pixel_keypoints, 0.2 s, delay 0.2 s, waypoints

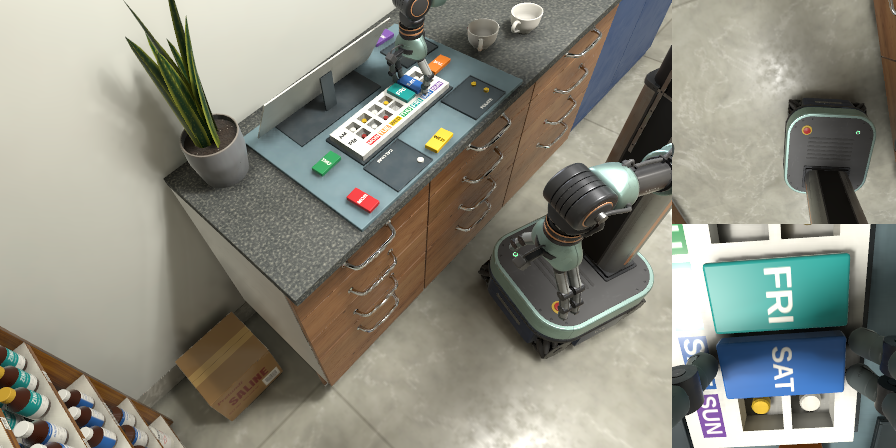R 201 -383 1284, 12 56 82, -69 -54 47, 76, tips 0 -48 145, 12 45 147, -12 45 147. L 365 93 848, 13 56 82, -41 -72 56, 126, tips 0 75 145, 12 -74 147, -12 -74 147. Base. Camera 918, -13 -56 -82

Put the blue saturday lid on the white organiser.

R573226496588296495559274498t500501500i500503500m500503501 L719523500677531500730626500 B500500500
